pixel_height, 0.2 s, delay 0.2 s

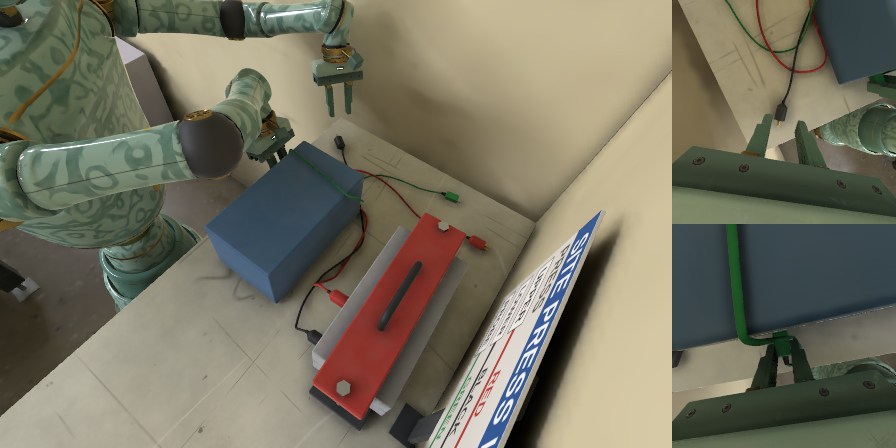R -104 691 595, 28 94 -21, -60 0 -80, 19. L 31 626 748, 10 94 -32, -96 0 -29, 33. Base. Camera 742, 3 84 54, 100 -3 0

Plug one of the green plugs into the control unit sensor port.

R282172048500500499482 L339109115500500500500
